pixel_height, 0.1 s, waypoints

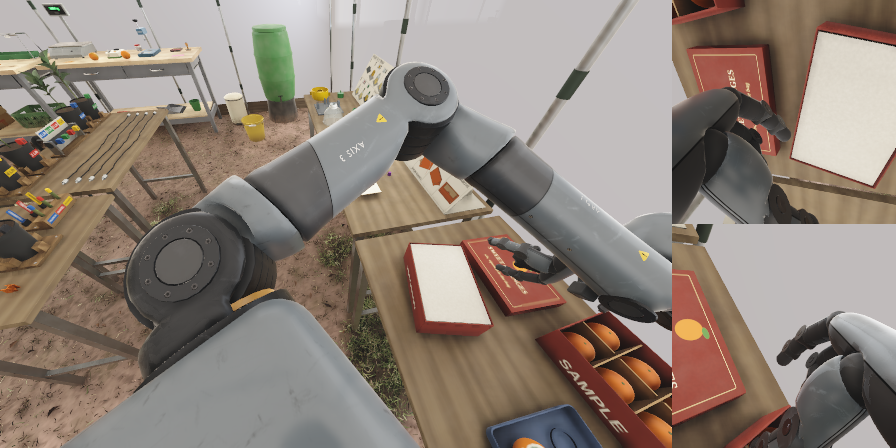R 604 471 220, -1 100 -1, 70 1 71, 47, tips 16 3 124, 27 90 125, 6 44 75, -13 40 67. L 361 407 279, -49 48 73, -60 -79 13, 48, tips 17 -3 123, 28 -90 125, 6 -44 75, -13 -40 67. Base. Head 48 48. Camera 642, 0 74 67, 100 0 0

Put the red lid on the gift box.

R591288130501507499500t500500500i500500500m500500500r500500500 L501245236498486488499t500500500i500500500m500500500r500500500 B500500500 E498500
